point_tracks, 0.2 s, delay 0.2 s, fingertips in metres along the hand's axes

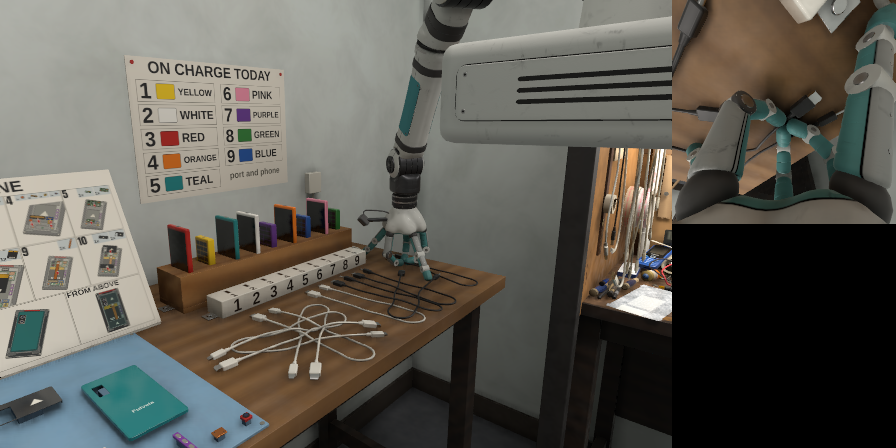R 166 100 1110, 3 96 29, 80 -19 57, 6, tips 0 -10 133, 109 -35 133, 7 9 133, -7 9 133, -114 -37 128. Base. Camera 354, -1 -97 -23
0: (403.1, 216.8, 1.075)
1: (398.5, 264.7, 1.103)
2: (405.9, 262.2, 1.117)
3 thumb: (0.000, -0.010, 0.133)
4 index: (0.109, -0.035, 0.133)
5 middle: (0.007, 0.009, 0.133)
6 ring: (-0.007, 0.009, 0.133)
7 little: (-0.114, -0.037, 0.128)
base: (0.000, 0.000, 0.000)

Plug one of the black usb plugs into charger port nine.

0: (403.1, 218.0, 1.075)
1: (399.4, 265.5, 1.104)
2: (405.2, 263.5, 1.116)
3 thumb: (0.000, -0.005, 0.133)
4 index: (0.113, -0.037, 0.128)
5 middle: (0.002, 0.003, 0.134)
6 ring: (-0.002, 0.004, 0.134)
7 little: (-0.112, -0.036, 0.130)
